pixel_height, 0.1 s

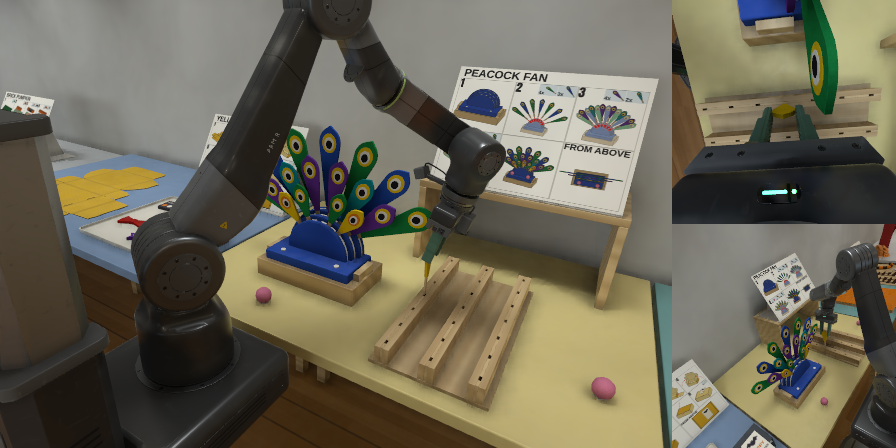R 209 412 815, -23 96 14, 53 0 85, 32. Base. Camera 557, 1 40 92, 100 -3 0

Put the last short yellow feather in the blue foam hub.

R431245164499504500498 B500500500
